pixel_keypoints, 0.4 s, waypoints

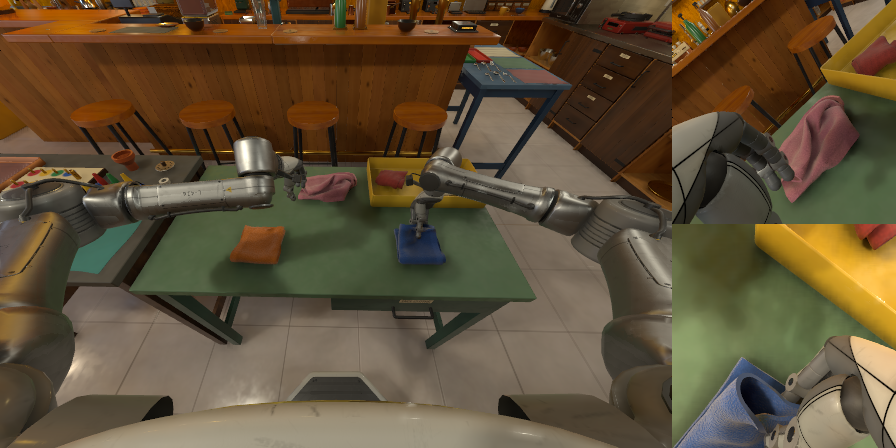R 265 30 728, -4 99 14, 4 -13 99, 0, tips 16 39 136, 26 54 136, 7 56 136, -11 51 132. L -120 -105 694, 3 57 82, -26 80 -54, 42, tips 14 -22 134, 25 -80 135, 7 -80 135, -11 -80 131. Base. Head 0 50. Camera 1414, 0 -64 -77

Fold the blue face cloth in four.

R582457500580513509579511496t503522492i496489496m499493497r500500500 L453402500456461497464436504t500500500 B500500500
